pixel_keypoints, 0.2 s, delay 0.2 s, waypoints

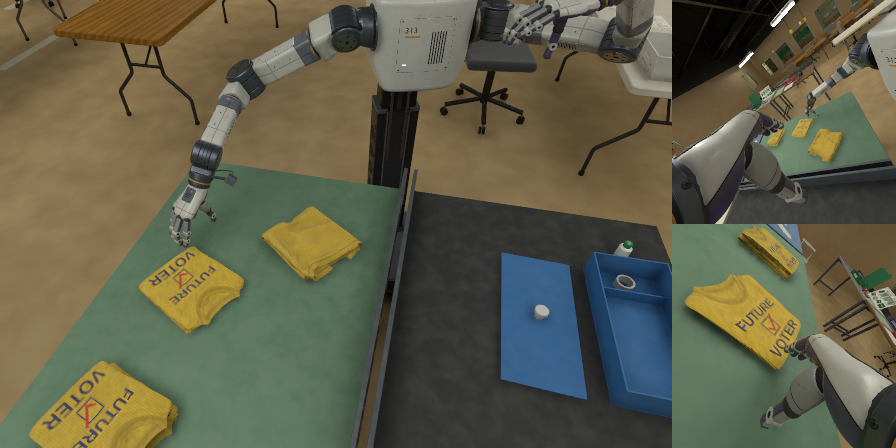R -396 19 1259, 0 70 71, -55 60 -59, 96, tips 15 -12 123, 21 104 125, 4 106 125, -13 106 121, -28 103 103. L 417 -390 946, -38 68 63, 92 20 34, 96, tips 15 12 123, 21 -104 125, 4 -107 126, -12 -107 122, -28 -105 102. Camera 1769, 0 -70 -71

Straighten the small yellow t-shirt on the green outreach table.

R358453489381482491353519489t499501500i500501500m500499500r500500500l500501500 L728150500709245500668218500t500500500i500499500m500500500r500500500l500501500
